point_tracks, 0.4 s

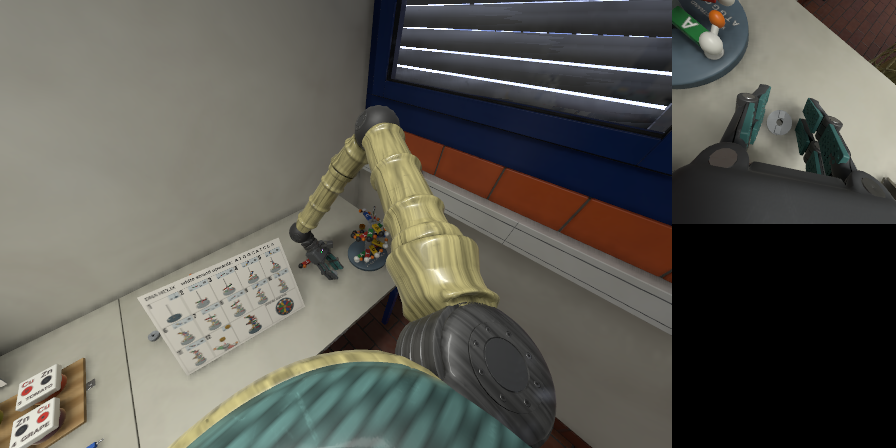R -7 203 965, 59 74 33, -41 62 -66, 46. Base. Head -42 43. Camera 841, 0 -73 -68
0: (316.3, 250.6, 0.926)
1: (336.5, 264.5, 0.987)
2: (330.1, 276.1, 0.943)
base: (0.000, 0.000, 0.000)
head: (-0.733, 0.750)

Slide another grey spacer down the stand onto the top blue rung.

0: (316.3, 251.1, 0.927)
1: (336.4, 264.8, 0.989)
2: (330.0, 276.4, 0.945)
